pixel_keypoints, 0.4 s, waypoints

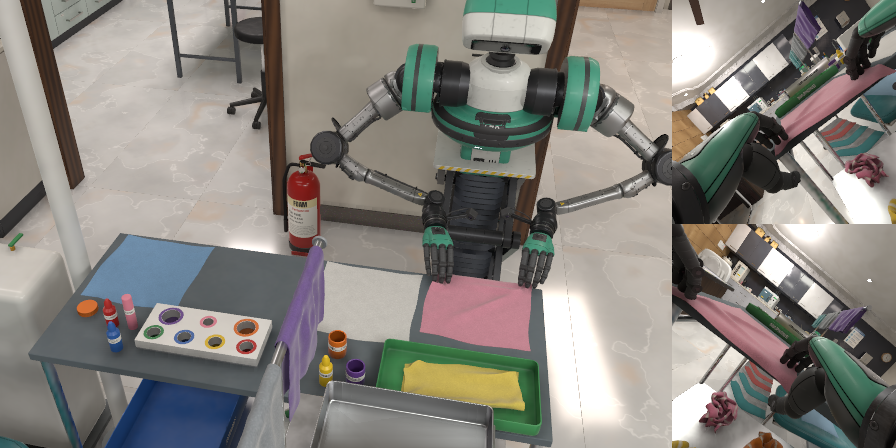R 276 137 1722, -2 100 -5, -1 -5 -100, 53, tips 15 13 124, 21 81 125, 4 82 126, -13 81 122, -27 82 110. L 478 146 1711, -23 97 -1, 28 8 96, 52, tips 15 -13 125, 21 -79 125, 4 -81 125, -13 -80 122, -27 -83 109. Base. Camera 1115, 1 -81 -59

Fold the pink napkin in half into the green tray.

R606508499604577498608579502t500500500i500499500m500499500r500500500l500500500 L696516499686584498685584502t500500500i500499500m500505500l500501500 B500500500
